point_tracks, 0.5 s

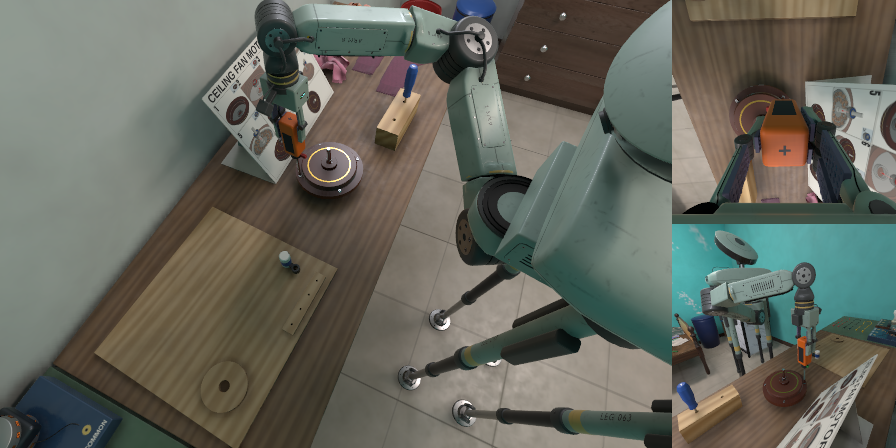R -105 -222 795, -1 47 88, -87 -44 23, 42. Base. Camera 1602, -1 -47 -88
0: (284.1, 87.6, 0.689)
1: (301.7, 134.3, 0.788)
2: (279.8, 124.6, 0.802)
base: (0.000, 0.000, 0.000)

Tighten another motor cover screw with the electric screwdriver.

0: (284.3, 89.8, 0.694)
1: (300.0, 135.2, 0.794)
2: (281.6, 127.1, 0.805)
